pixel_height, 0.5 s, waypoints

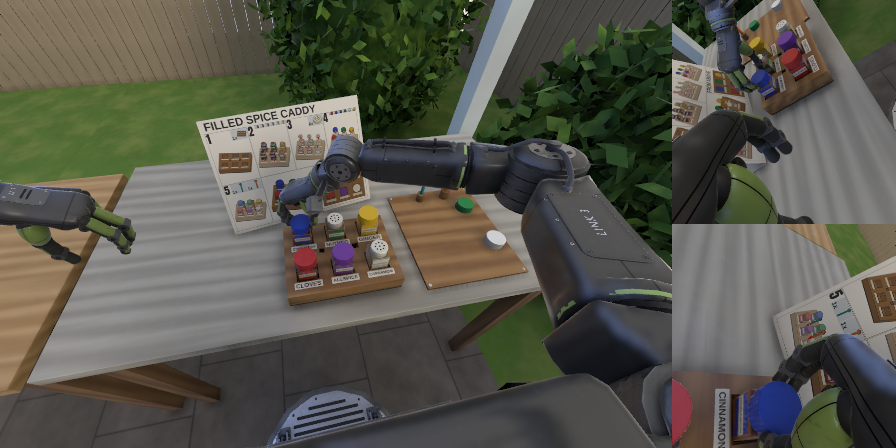R -86 474 403, 1 100 -1, -94 1 34, 42, tips 14 17 124, 24 74 125, 6 74 125, -10 40 60, -21 40 54. L -399 360 242, 0 100 -1, -94 0 -35, 61, tips 15 -9 125, 24 -85 126, 6 -85 125, -10 -40 66, -21 -39 60. Base. Head -11 50. Camera 571, 0 77 64, 100 0 0

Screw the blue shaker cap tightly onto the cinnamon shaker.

R300221097500599499485t503518497i499491499m500491498r499502497l499501498 L098249211500500500501t500500500i500500500m500499500r500500500l500500500 B500500500 E501500
